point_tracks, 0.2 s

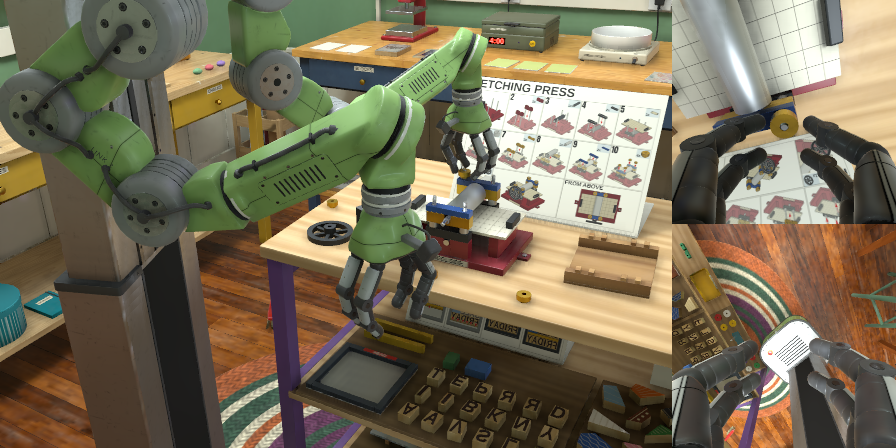R 67 115 953, 4 90 43, -81 28 -52, 48, tips 18 -32 146, 18 32 147, -18 32 146, -18 -32 147. L 284 -119 1560, 13 86 50, -66 -31 69, 35, tips 18 25 147, 18 -26 147, -18 -25 146, -18 25 147. Base. Camera 715, -4 -90 -43
0: (385.7, 228.2, 0.901)
1: (406.4, 302.7, 0.970)
2: (366.1, 320.9, 0.935)
3: (0.018, -0.032, 0.146)
4: (0.018, 0.032, 0.147)
5: (-0.018, 0.032, 0.146)
6: (-0.018, -0.032, 0.147)
10: (466.9, 113.9, 1.500)
11: (458.9, 163.3, 1.579)
12: (479.2, 169.9, 1.542)
13: (0.018, 0.025, 0.147)
14: (0.018, -0.026, 0.147)
15: (-0.018, -0.025, 0.146)
16: (-0.018, 0.025, 0.147)
base: (0.000, 0.000, 0.000)

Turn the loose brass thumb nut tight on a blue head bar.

0: (385.5, 228.2, 0.901)
1: (406.4, 302.7, 0.970)
2: (365.9, 320.9, 0.935)
10: (466.3, 113.7, 1.501)
11: (452.6, 164.6, 1.574)
12: (478.3, 167.0, 1.556)
